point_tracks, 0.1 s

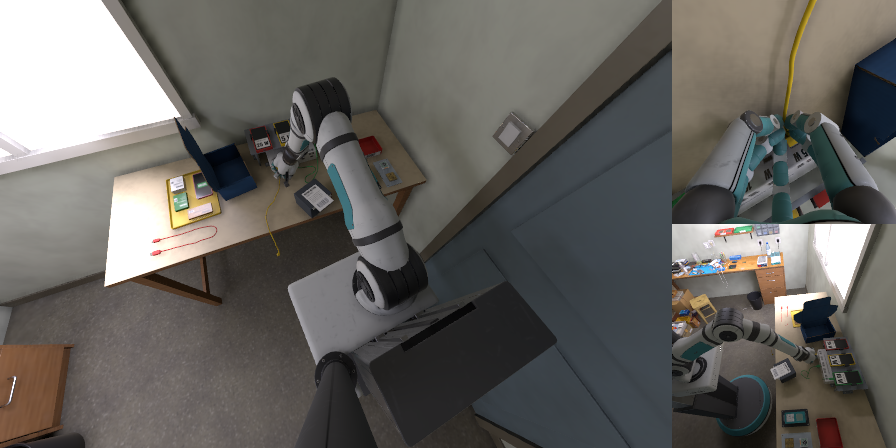R -259 -240 1048, -46 17 87, -53 -84 -12, 13, tips 0 -14 147, 13 -4 147, 11 8 145, -13 9 146, -6 -2 144. Base. Camera 1692, 0 -46 -89
0: (286.4, 161.1, 0.943)
1: (281.5, 174.6, 1.050)
2: (277.5, 168.5, 1.046)
3: (0.000, -0.014, 0.147)
4: (0.013, -0.004, 0.147)
5: (0.011, 0.008, 0.145)
6: (-0.013, 0.009, 0.146)
7: (-0.006, -0.002, 0.144)
base: (0.000, 0.000, 0.000)

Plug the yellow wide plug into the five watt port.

0: (286.2, 160.1, 0.944)
1: (281.1, 173.3, 1.051)
2: (277.6, 167.8, 1.047)
3: (0.000, -0.011, 0.146)
4: (0.010, -0.003, 0.145)
5: (0.008, 0.011, 0.145)
6: (-0.008, 0.011, 0.146)
7: (-0.009, -0.003, 0.146)
